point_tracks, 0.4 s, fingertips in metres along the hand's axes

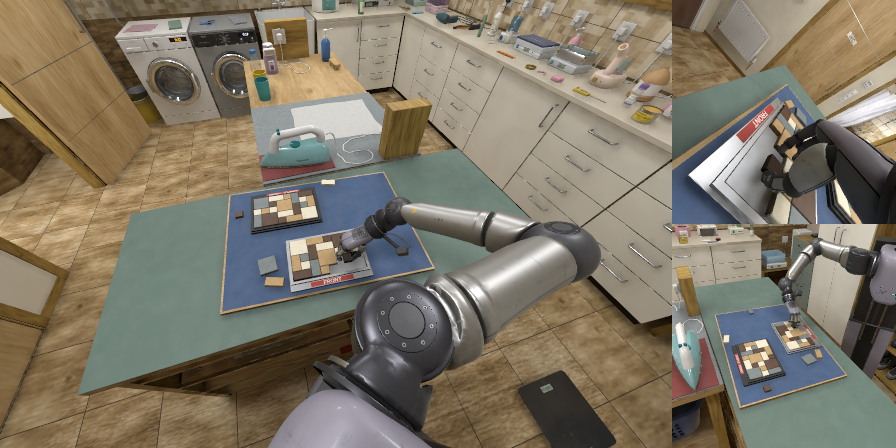R 33 96 678, -17 63 76, -96 6 -27, 19, tips 13 18 104, 13 61 105, 6 38 58, -8 34 52. Base. Head -57 52. Camera 633, 0 -61 -79
0: (356.8, 230.9, 0.588)
1: (353.0, 255.7, 0.684)
2: (340.2, 257.1, 0.673)
3 thumb: (0.013, 0.018, 0.104)
4 index: (0.013, 0.061, 0.105)
5 middle: (0.006, 0.038, 0.058)
6 ring: (-0.008, 0.034, 0.052)
base: (0.000, 0.000, 0.000)
head: (-0.990, 0.910)

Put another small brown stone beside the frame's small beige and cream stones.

0: (349.8, 230.6, 0.587)
1: (345.8, 255.7, 0.683)
2: (332.8, 256.8, 0.671)
5 middle: (0.005, 0.037, 0.062)
6 ring: (-0.008, 0.034, 0.055)
